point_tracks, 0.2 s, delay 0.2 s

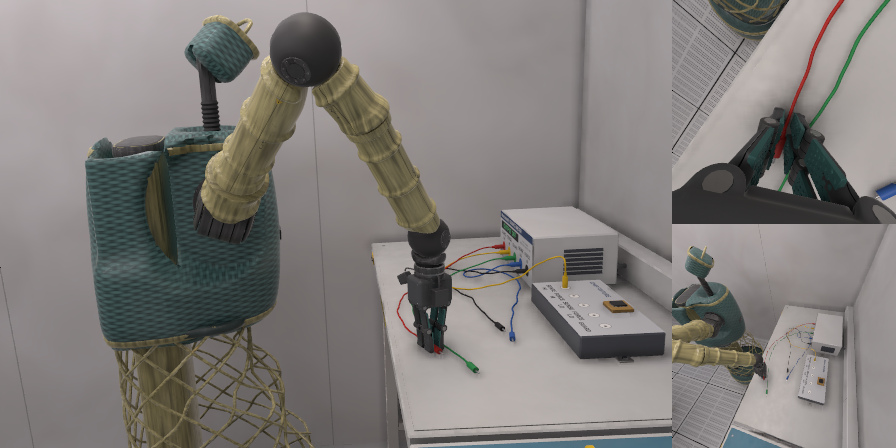R 202 249 1357, 5 97 24, 92 -14 38, 11. Base. Camera 1441, -5 -97 -24
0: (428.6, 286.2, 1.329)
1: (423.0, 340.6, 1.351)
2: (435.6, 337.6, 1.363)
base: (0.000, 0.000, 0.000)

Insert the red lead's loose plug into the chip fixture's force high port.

0: (427.7, 267.6, 1.332)
1: (421.3, 321.4, 1.357)
2: (429.5, 320.1, 1.365)
